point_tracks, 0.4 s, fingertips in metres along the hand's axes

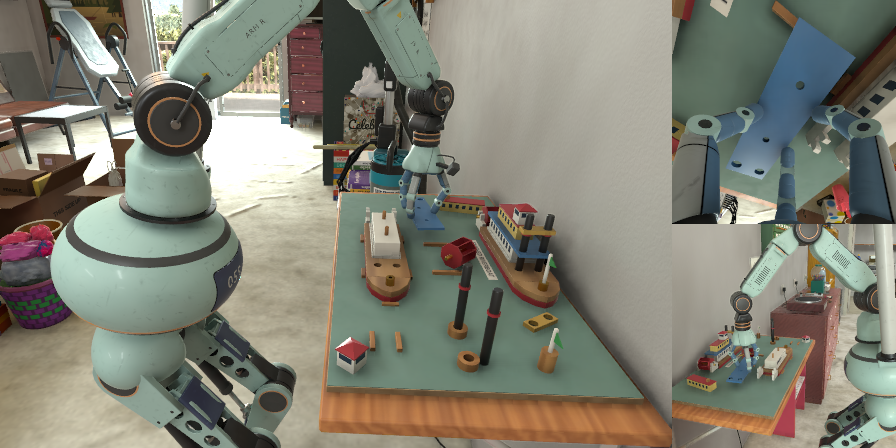R 197 -39 1015, -2 92 38, -100 -1 -3, 62, tips 0 -34 147, 30 25 148, -36 26 148. Base. Camera 451, 1 -91 -42
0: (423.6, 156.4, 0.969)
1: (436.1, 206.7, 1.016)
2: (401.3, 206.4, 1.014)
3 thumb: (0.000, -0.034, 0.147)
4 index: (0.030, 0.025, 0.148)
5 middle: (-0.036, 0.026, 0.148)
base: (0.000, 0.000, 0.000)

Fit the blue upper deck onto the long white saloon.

0: (424.0, 137.9, 0.945)
1: (433.0, 192.7, 0.975)
2: (405.2, 187.4, 1.008)
3 thumb: (0.000, -0.007, 0.136)
4 index: (0.021, 0.008, 0.144)
5 middle: (-0.024, 0.010, 0.145)
